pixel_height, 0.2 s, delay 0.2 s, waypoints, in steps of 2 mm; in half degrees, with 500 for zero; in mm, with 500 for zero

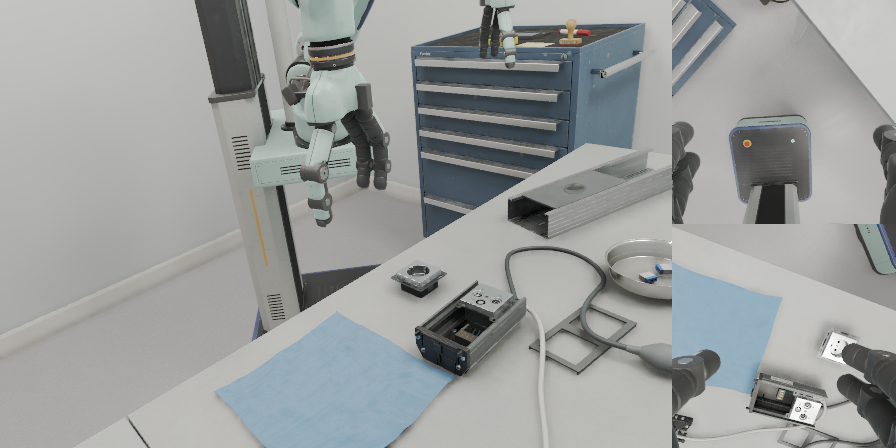R -18 287 708, 0 100 0, 55 0 84, 107, tips 0 -69 177, 15 61 178, -15 61 178. L 386 246 1403, 0 100 0, 2 0 -100, 152, tips 0 92 177, 15 -91 178, -15 -91 178. Camera 1273, -6 43 90, 99 13 0

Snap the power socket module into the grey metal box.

R361193487501535500470t500514500i500482500m500482500 L498053514
